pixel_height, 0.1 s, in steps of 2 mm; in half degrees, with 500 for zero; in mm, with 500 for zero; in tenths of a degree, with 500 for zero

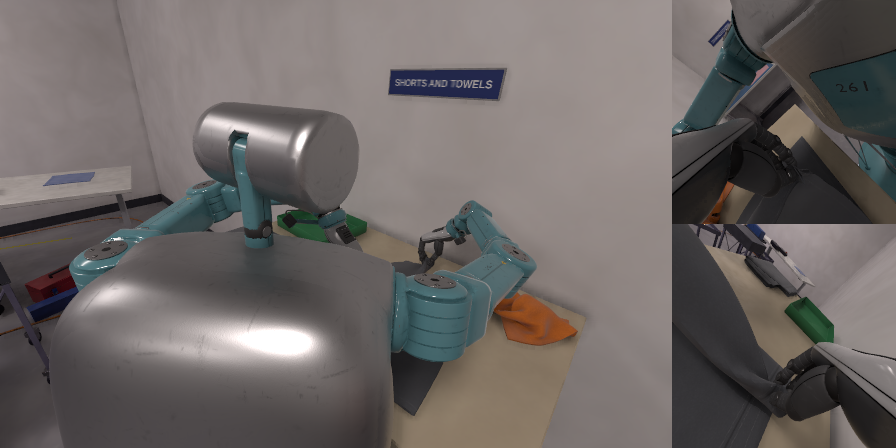R 319 534 862, -1 100 0, -74 0 68, 0, tips 18 43 123, 25 58 126, 4 54 124. L 30 411 556, -1 100 1, -72 -1 70, 0, tips 15 -44 122, 24 -56 124, 4 -57 125. Base. Camera 1438, 1 42 91, 100 -2 0

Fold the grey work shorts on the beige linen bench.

R427260452500500500500t501524488i495480491m501495497 L344284513500500500500t504477489i495515493m500509496 B485476503
